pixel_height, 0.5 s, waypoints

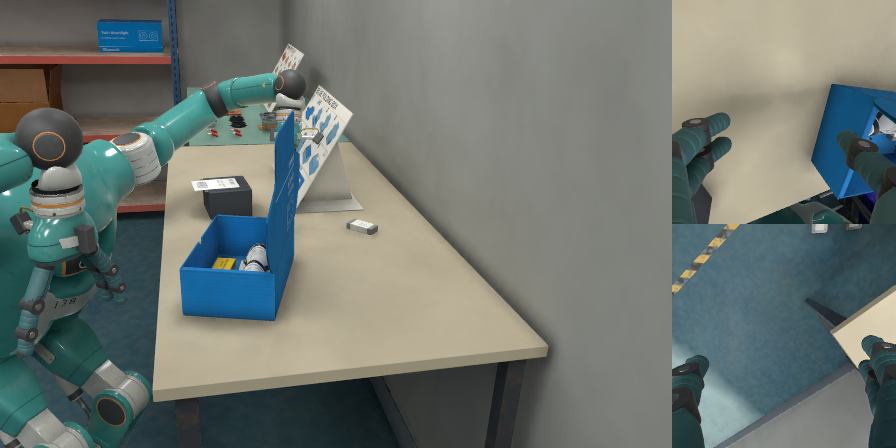R -327 422 688, -1 100 -1, 39 2 92, 126, tips 0 -75 145, 12 74 147, -12 74 147. L -103 465 1361, -3 95 -31, 5 -31 -95, 92, tips 0 55 146, 12 -54 147, -12 -54 147. Base. Camera 591, 1 38 93, 100 -3 0

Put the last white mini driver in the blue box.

R072316169t500501500i500500499m500500499 L335195085519440512501t500500500i500500500m500500500 B500500500
